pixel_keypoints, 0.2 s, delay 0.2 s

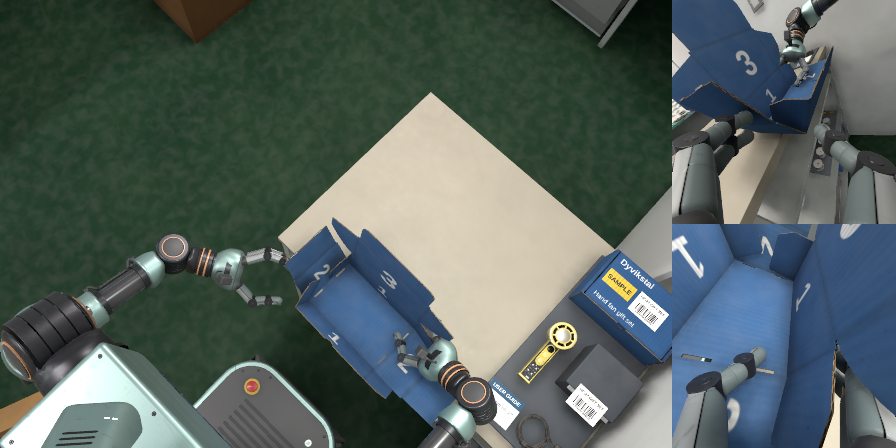R 155 225 1381, -48 -48 73, 59 -80 -14, 40, tips 0 -28 145, 12 29 147, -12 28 147. L -118 126 1360, 95 27 14, -30 92 26, 67, tips 0 42 145, 12 -42 147, -12 -41 147. Base. Camera 2234, 0 -28 -96

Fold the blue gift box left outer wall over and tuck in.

R602705506561670507579636506t500495501i500496499m500500500 L404573489449630490465576485t500500500i500501499m500500500
